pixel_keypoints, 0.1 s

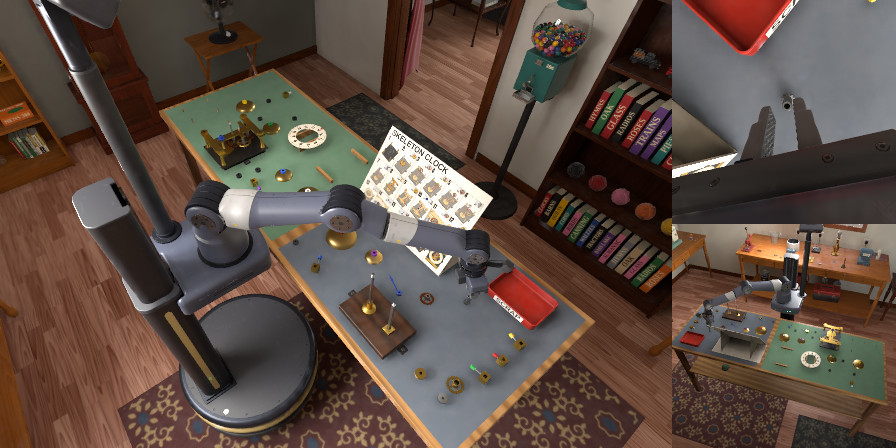R 393 192 1181, 22 61 76, 11 76 -64, 23. Base. Camera 1099, -1 -64 -77

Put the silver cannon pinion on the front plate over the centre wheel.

R633571512629593511634612511
